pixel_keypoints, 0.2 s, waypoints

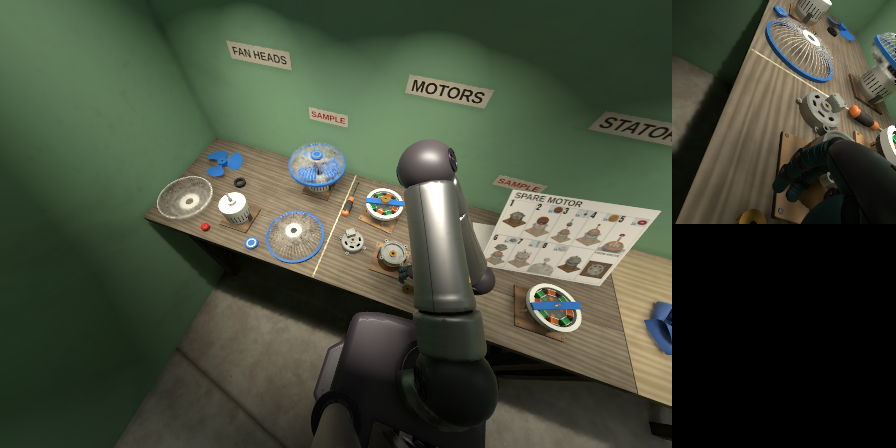R 252 200 821, 0 52 85, -81 -50 30, 42, tips 15 18 124, 24 75 125, 7 75 125, -10 40 66, -21 39 59. Base. Camera 873, 0 -52 -85

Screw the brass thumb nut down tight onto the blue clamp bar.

R583573523580598522566585518t500500500i500500500m500500500r500501499l500500500 B500500500
